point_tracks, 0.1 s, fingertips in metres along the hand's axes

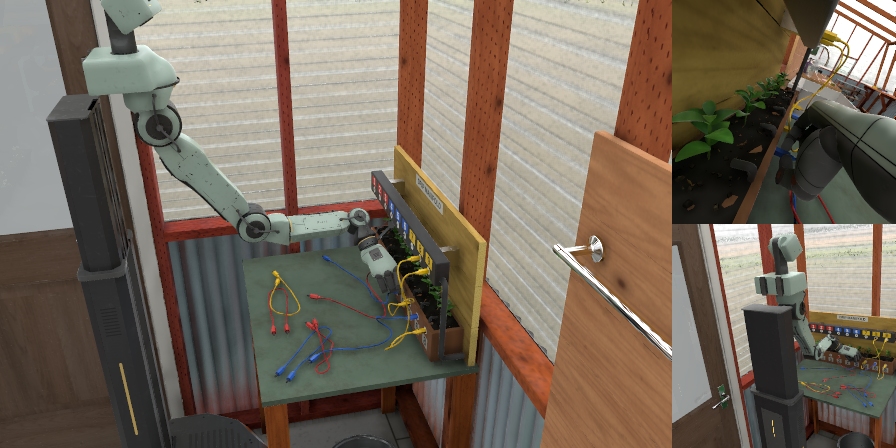R 193 215 1899, 38 88 28, 18 22 -96, 0, tips 19 43 128, 24 67 132, 8 54 76, -13 52 67. Base. Camera 1121, -2 -89 -45
0: (383.5, 258.5, 1.866)
1: (396.2, 291.0, 1.909)
2: (398.0, 293.2, 1.889)
3 thumb: (0.019, 0.043, 0.128)
4 index: (0.024, 0.067, 0.132)
5 middle: (0.008, 0.054, 0.076)
6 ring: (-0.013, 0.052, 0.067)
base: (0.000, 0.000, 0.000)

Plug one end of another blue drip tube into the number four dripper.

0: (383.9, 258.7, 1.865)
1: (396.9, 291.0, 1.909)
2: (398.7, 293.1, 1.890)
3 thumb: (0.026, 0.066, 0.114)
4 index: (0.030, 0.043, 0.115)
5 middle: (0.008, 0.053, 0.076)
